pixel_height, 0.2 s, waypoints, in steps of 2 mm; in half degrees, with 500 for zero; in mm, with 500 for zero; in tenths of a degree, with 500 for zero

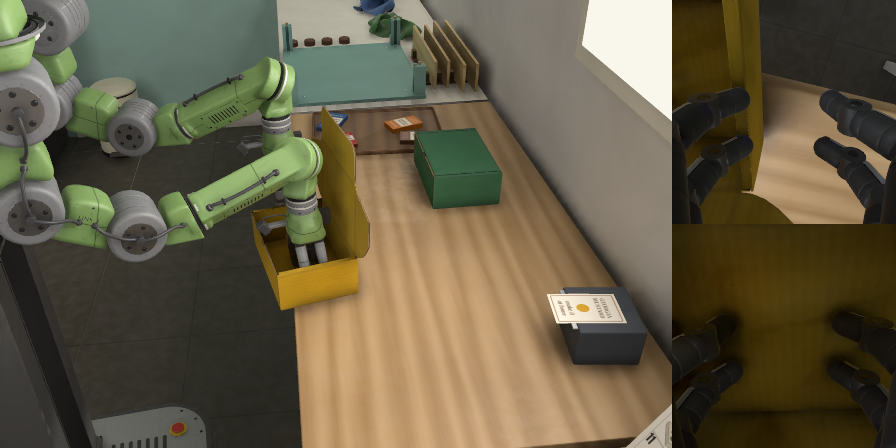R -83 833 1111, 3 100 2, -29 -1 96, 61, tips 18 -38 147, 18 39 147, -18 39 146, -18 -38 147. L -138 753 1283, 1 100 -2, -29 2 96, 44, tips 18 30 146, 18 -30 146, -18 -30 146, -18 30 146. Base. Camera 1711, -2 55 84, 100 3 0

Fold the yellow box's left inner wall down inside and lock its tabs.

R307274433498500500517t500495501i500512502m500500500r500500500 L282191479502499502514t500506500i500488502m500487501r500507500 B500500500
